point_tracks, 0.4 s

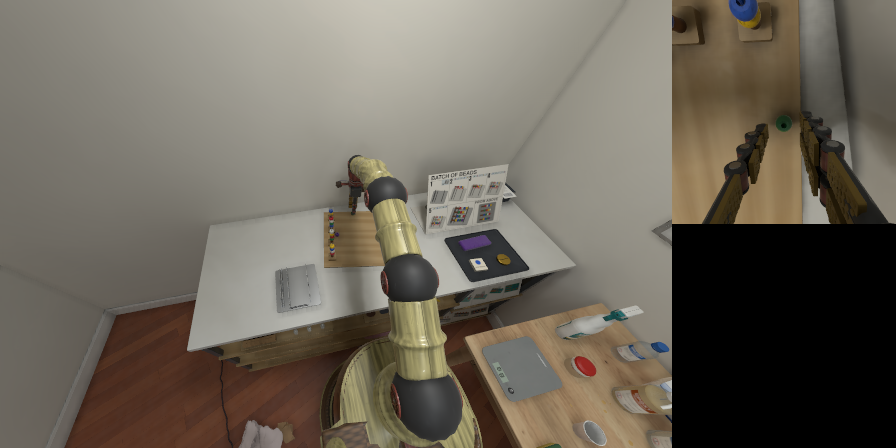R 92 -84 1185, 0 62 78, -3 -78 62, 36. Base. Head -11 51. Camera 1746, 0 -63 -78
0: (353.9, 190.4, 1.091)
1: (352.8, 211.1, 1.167)
2: (351.9, 203.2, 1.202)
base: (0.000, 0.000, 0.000)
head: (-0.191, 0.882)

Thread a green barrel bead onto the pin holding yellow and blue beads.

0: (353.4, 193.6, 1.108)
1: (352.4, 213.8, 1.185)
2: (351.5, 206.0, 1.220)
